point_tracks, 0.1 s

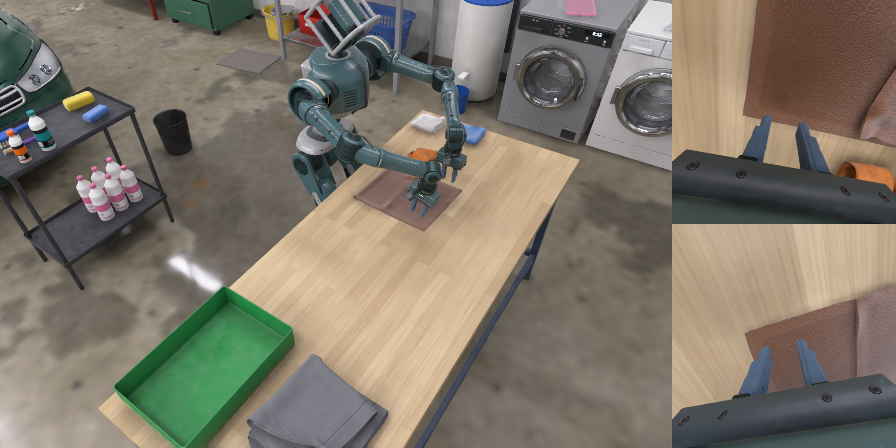R 310 -49 1879, -12 63 77, -77 -55 33, 34. L 461 -191 2031, 4 72 69, -78 -41 47, 33. Base. Camera 1350, -4 -72 -69
0: (424.9, 188.6, 1.786)
1: (422.7, 213.9, 1.870)
2: (411.0, 206.2, 1.888)
10: (451.2, 152.5, 1.948)
11: (441.8, 174.2, 2.043)
12: (453.4, 178.8, 2.019)
base: (0.000, 0.000, 0.000)

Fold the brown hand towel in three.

0: (427.2, 190.9, 1.785)
1: (427.4, 217.1, 1.863)
2: (415.5, 210.2, 1.884)
10: (457.2, 156.0, 1.932)
11: (447.0, 177.4, 2.028)
12: (458.6, 182.4, 2.003)
